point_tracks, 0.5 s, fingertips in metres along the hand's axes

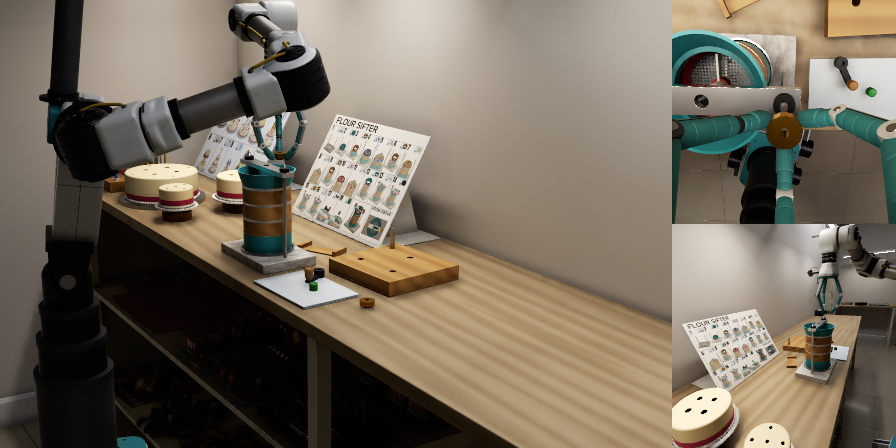R -124 -153 2103, 0 96 26, 7 26 -96, 24, tips 0 -18 199, 16 10 199, -16 10 198. Base. Camera 674, 0 -96 -26
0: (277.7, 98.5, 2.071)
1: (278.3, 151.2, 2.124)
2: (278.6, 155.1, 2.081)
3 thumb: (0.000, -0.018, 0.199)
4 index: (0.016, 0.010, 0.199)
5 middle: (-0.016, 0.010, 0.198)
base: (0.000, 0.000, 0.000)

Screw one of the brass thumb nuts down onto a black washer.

0: (282.2, 105.0, 2.081)
1: (282.7, 158.0, 2.127)
2: (283.0, 160.7, 2.099)
3 thumb: (0.000, -0.007, 0.196)
4 index: (0.002, -0.001, 0.194)
5 middle: (-0.002, 0.002, 0.194)
